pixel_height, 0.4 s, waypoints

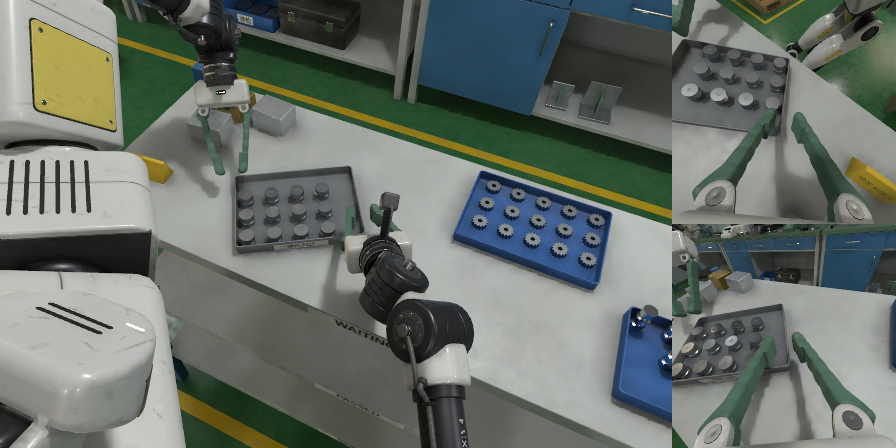R 50 703 567, -11 45 88, 99 0 13, 26. L -204 705 690, 9 71 -70, -99 0 -13, 26. Camera 767, 0 79 61, 100 0 0

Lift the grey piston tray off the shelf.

R361220026500500500500 L233184024500501500500
